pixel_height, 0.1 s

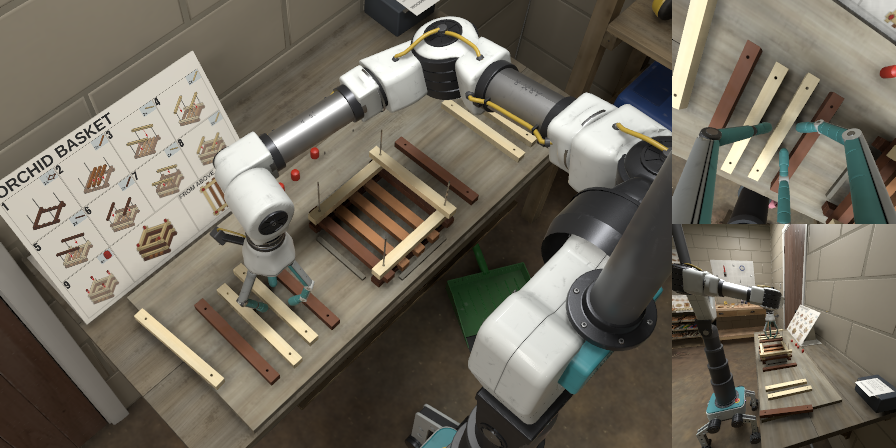R -118 1218 602, 0 100 0, 71 0 70, 42, tips 0 -28 199, 23 14 199, -24 14 200. Base. Camera 1264, -1 85 52, 100 1 0

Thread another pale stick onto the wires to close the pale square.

R276298034500500500499t500500500i500500500m500500500 B500500500
